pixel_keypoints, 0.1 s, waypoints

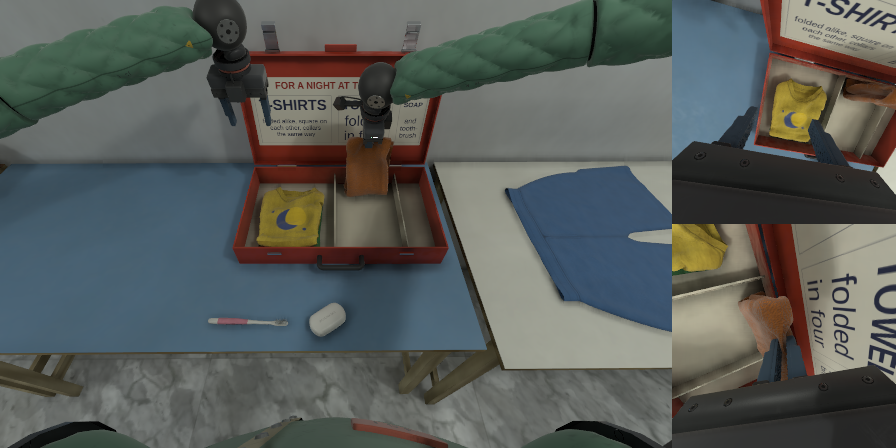R 91 -230 815, 0 29 96, 0 -96 29, 9. L -202 -247 691, 0 52 85, 100 0 0, 72. Base. Head 0 50. Camera 686, 0 -64 -77

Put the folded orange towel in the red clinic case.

R537358498532401499531392496 L399270500434343500395343500 B500500500 E499499
